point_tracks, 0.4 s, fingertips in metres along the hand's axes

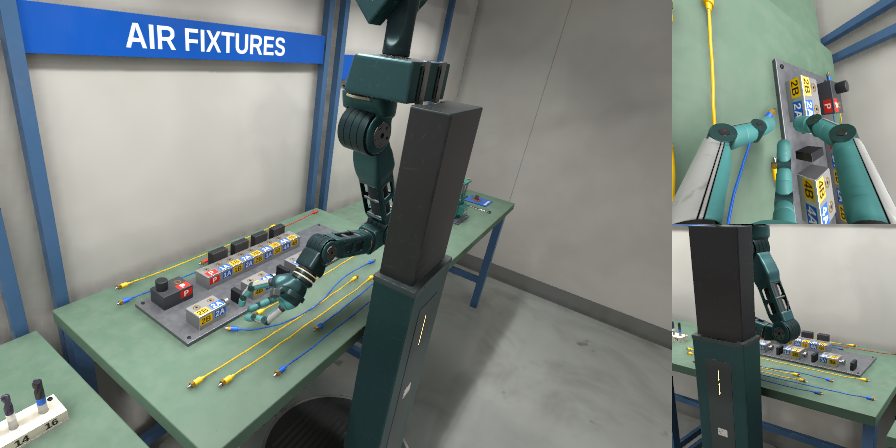R -222 217 1062, -87 44 20, -23 -75 62, 26, tips 0 -21 153, 19 11 153, -18 10 152. Base. Camera 730, 12 -90 -41
0: (288.3, 288.7, 1.038)
1: (249.2, 315.9, 1.048)
2: (247.4, 300.3, 1.076)
3 thumb: (0.000, -0.021, 0.153)
4 index: (0.019, 0.011, 0.153)
5 middle: (-0.018, 0.010, 0.152)
base: (0.000, 0.000, 0.000)

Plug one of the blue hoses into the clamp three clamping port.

0: (286.3, 298.8, 1.050)
1: (247.2, 325.7, 1.057)
2: (244.8, 309.7, 1.084)
3 thumb: (0.000, -0.022, 0.153)
